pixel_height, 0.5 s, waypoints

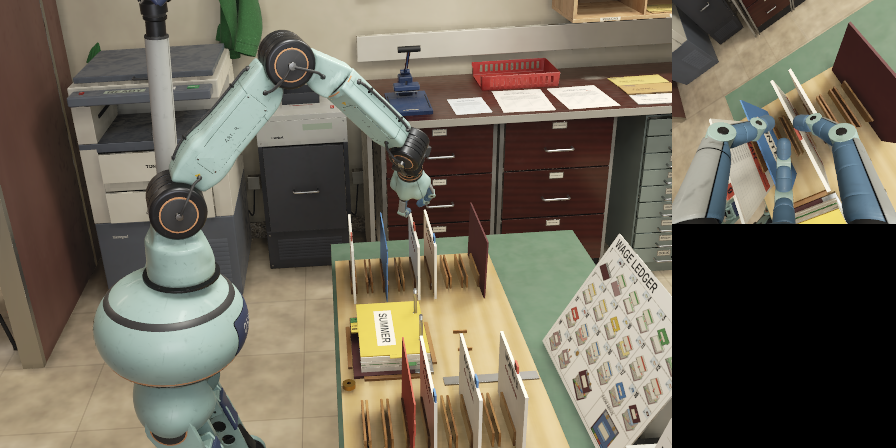R 142 827 1806, 6 80 60, 51 49 -71, 25, tips 0 -21 146, 18 10 147, -18 10 146. Base. Camera 1058, -2 44 90, 100 5 0

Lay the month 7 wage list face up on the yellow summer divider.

R411220175506495506501t500499500i500500500m500500500 B500500500
